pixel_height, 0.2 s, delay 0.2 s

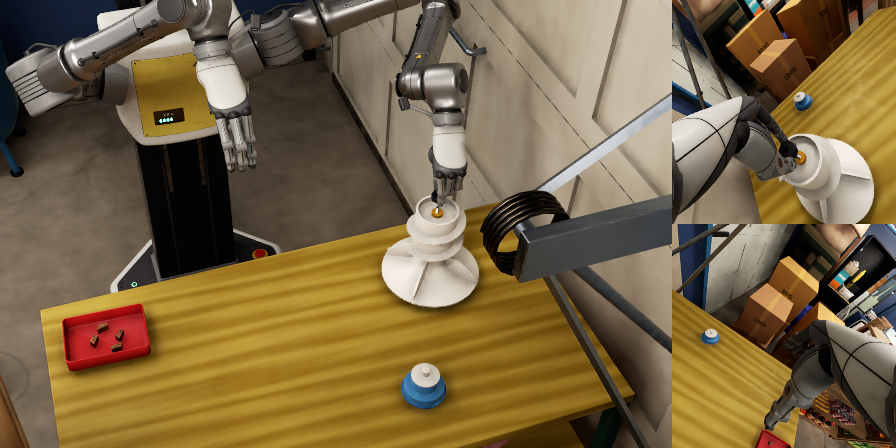R -159 1016 1225, 0 100 0, 33 0 -95, 104, tips 9 -10 133, 25 112 135, 7 113 135, -11 113 131. L 229 1295 1393, 0 100 -1, -10 1 99, 13, tips 15 -30 134, 17 -69 135, 7 -49 68, -11 -47 61. Base. Camera 1544, 1 70 71, 100 -1 0

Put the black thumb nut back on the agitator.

R236140527500500500500 L438197238501500499487t501486496i502513496m500500500r500501500 B500500500
